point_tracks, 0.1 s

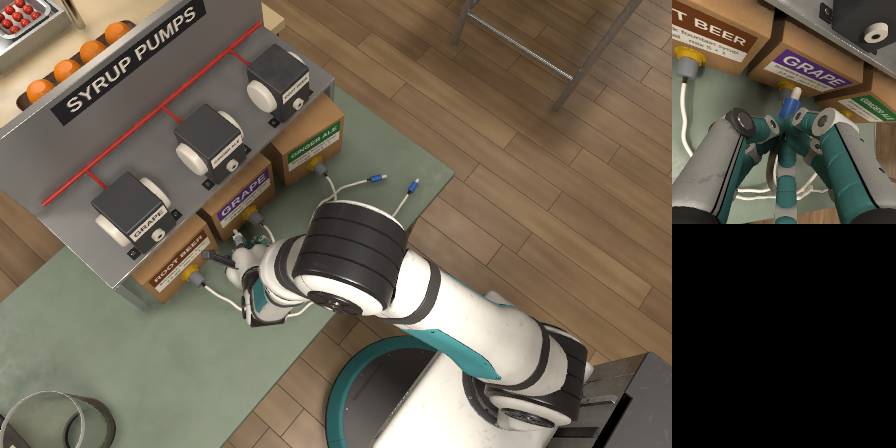R -194 54 1123, -29 -35 89, 95 -20 23, 8, tips 0 -12 145, 12 -4 145, 6 8 144, -6 13 145, -12 -5 145. Base. Camera 1321, 4 -38 -93
0: (253.7, 271.6, 1.016)
1: (239.1, 249.2, 1.120)
2: (252.1, 246.4, 1.126)
3: (0.000, -0.012, 0.145)
4: (0.012, -0.004, 0.145)
5: (0.006, 0.008, 0.144)
6: (-0.006, 0.013, 0.145)
7: (-0.012, -0.005, 0.145)
base: (0.000, 0.000, 0.000)

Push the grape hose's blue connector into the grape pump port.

0: (238.6, 282.1, 0.992)
1: (221.9, 260.7, 1.094)
2: (231.0, 257.3, 1.099)
3: (0.000, -0.009, 0.143)
4: (0.008, -0.002, 0.142)
5: (0.004, 0.006, 0.142)
6: (-0.004, 0.006, 0.142)
7: (-0.008, -0.003, 0.143)
